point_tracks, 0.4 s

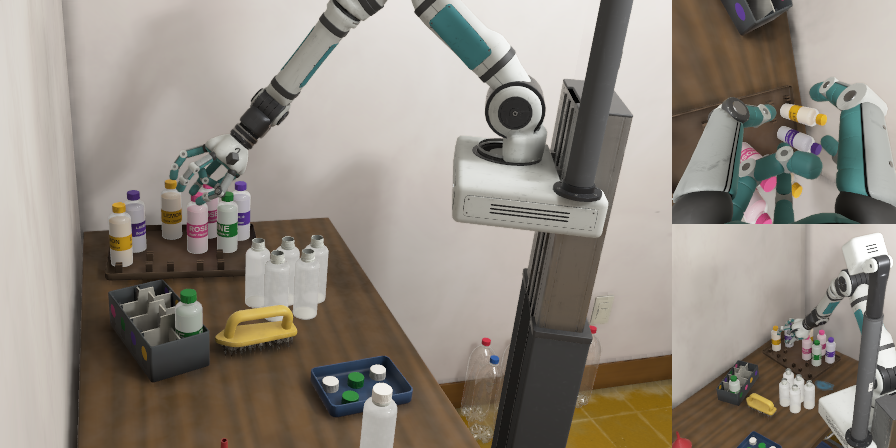R -312 -70 1679, -67 74 4, -58 -55 60, 60, tips 0 -29 147, 55 -17 147, 34 46 146, -17 23 146, 20 7 93. Base. Camera 854, 6 -91 -41
0: (229.7, 150.5, 1.674)
1: (202.4, 200.9, 1.654)
2: (185.5, 181.8, 1.703)
3: (0.000, -0.029, 0.147)
4: (0.055, -0.017, 0.147)
5: (0.034, 0.046, 0.146)
6: (-0.017, 0.023, 0.146)
7: (0.020, 0.007, 0.093)
base: (0.000, 0.000, 0.000)

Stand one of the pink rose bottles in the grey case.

0: (229.6, 139.2, 1.750)
1: (200.8, 185.9, 1.738)
2: (188.9, 167.7, 1.792)
4: (0.055, -0.018, 0.147)
5: (0.033, 0.046, 0.146)
